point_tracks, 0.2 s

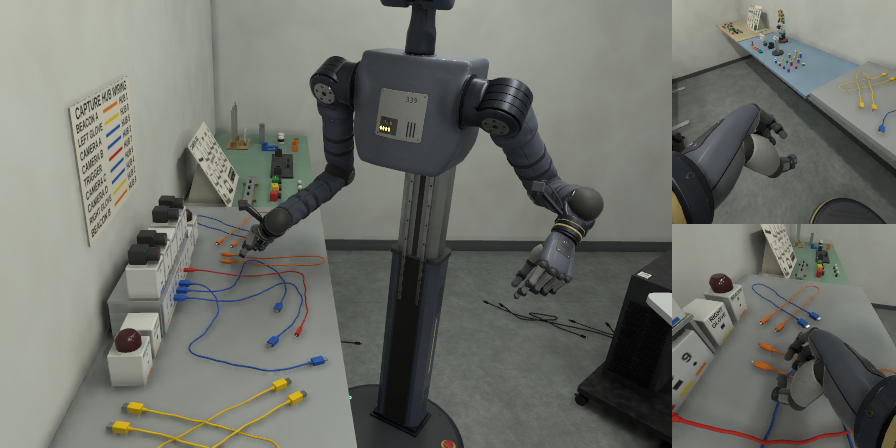R -284 85 1604, -60 73 33, 1 -40 92, 13, tips 17 27 106, 17 67 108, 6 44 74, -10 40 66, -22 39 60. L 373 130 1093, -55 72 42, 20 -38 90, 17, tips 15 -24 124, 15 -69 125, 6 -43 74, -10 -40 66, -22 -39 59. Base. Camera 776, 5 -92 -40
0: (262.6, 222.0, 1.565)
1: (239.5, 253.7, 1.589)
2: (241.5, 248.8, 1.619)
3: (0.017, 0.027, 0.106)
4: (0.017, 0.067, 0.108)
5: (0.006, 0.044, 0.074)
6: (-0.010, 0.040, 0.066)
7: (-0.022, 0.039, 0.060)
10: (560.2, 245.5, 1.042)
11: (516.3, 282.1, 1.110)
12: (518.2, 290.9, 1.077)
13: (0.015, -0.024, 0.124)
14: (0.015, -0.069, 0.125)
15: (0.006, -0.043, 0.074)
16: (-0.010, -0.040, 0.066)
17: (-0.022, -0.039, 0.059)
base: (0.000, 0.000, 0.000)

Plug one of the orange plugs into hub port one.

0: (260.1, 223.5, 1.581)
1: (237.1, 254.7, 1.605)
2: (239.1, 249.8, 1.636)
6: (-0.010, 0.040, 0.067)
7: (-0.021, 0.039, 0.060)
10: (560.0, 245.5, 1.042)
11: (516.1, 282.2, 1.110)
12: (518.1, 290.9, 1.077)
16: (-0.010, -0.040, 0.065)
17: (-0.021, -0.039, 0.059)
